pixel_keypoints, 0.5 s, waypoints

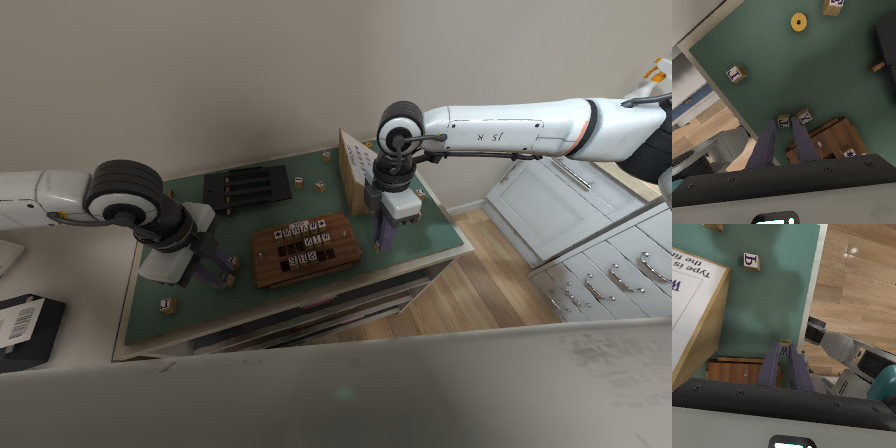R 105 40 511, 5 69 73, 29 69 -67, 17. L -242 108 477, 0 55 83, 14 -82 55, 29. Base. Head -5 56. Camera 512, 0 -56 -83

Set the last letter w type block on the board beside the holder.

R548478549538520549547545533 L361542538393568520386589540
